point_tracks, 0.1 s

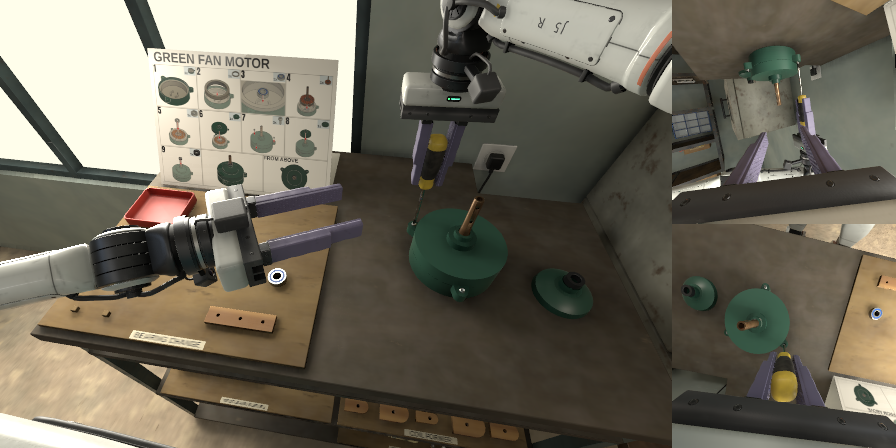R 158 -82 548, 0 66 75, -100 -6 6, 29. L 9 -18 427, 93 -22 28, -35 -70 62, 60. Base. Head 12 49. Camera 534, 0 -66 -75
0: (444.3, 110.7, 0.458)
1: (441.0, 176.0, 0.547)
2: (412.2, 174.5, 0.550)
10: (251.2, 229.7, 0.394)
11: (331.1, 190.3, 0.452)
12: (352.8, 230.6, 0.402)
base: (0.000, 0.000, 0.000)
head: (0.210, 0.851)

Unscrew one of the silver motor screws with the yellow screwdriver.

0: (443.8, 111.9, 0.460)
1: (432.2, 176.6, 0.549)
2: (420.5, 176.0, 0.550)
10: (251.3, 229.7, 0.394)
11: (331.1, 190.3, 0.452)
12: (352.9, 230.6, 0.403)
